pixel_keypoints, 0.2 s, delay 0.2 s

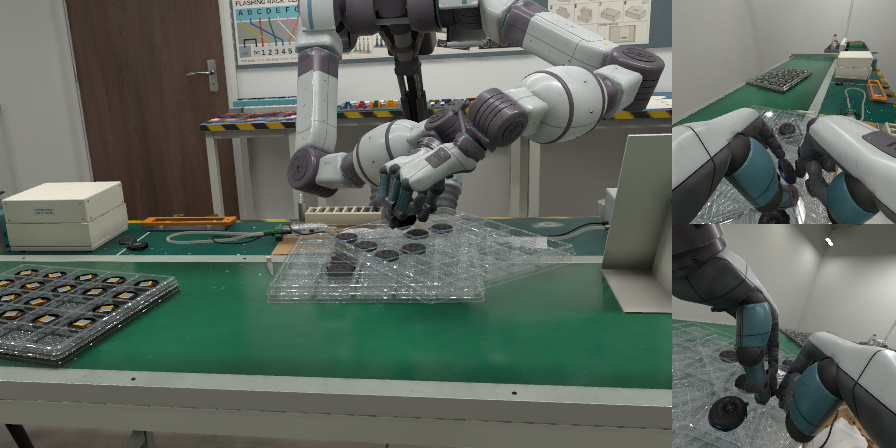R 128 -6 1380, -13 98 -15, -85 -18 -50, 0, tips 30 55 100, 26 59 153, 8 54 93. L 142 -14 1342, -18 77 62, 86 -18 47, 29, tips 22 -24 153, 22 -93 155, 8 -54 93. Base. Camera 441, -6 -96 -27

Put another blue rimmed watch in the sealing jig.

R569407500t500500500i499506501m500500500 L587411500581484499563490501t500495500i501506500m500500500
